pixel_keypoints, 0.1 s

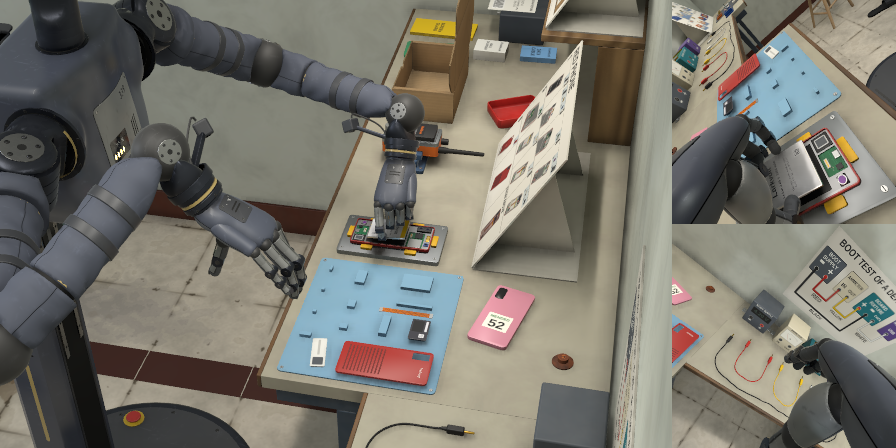R -107 67 1511, 4 79 61, 97 12 -21, 96, tips 15 -12 123, 21 106 124, 4 106 125, -13 107 122, -28 104 102. L 97 9 2124, 4 79 61, 23 -60 76, 32, tips 15 -15 111, 16 -79 111, 7 -45 63, -10 -43 56, -22 -42 51. Base. Camera 1339, -4 -79 -61

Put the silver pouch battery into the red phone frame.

R413466500 L548431504550498501546516506t500495499i501505499m500500500r500500500l500500500 B500500500
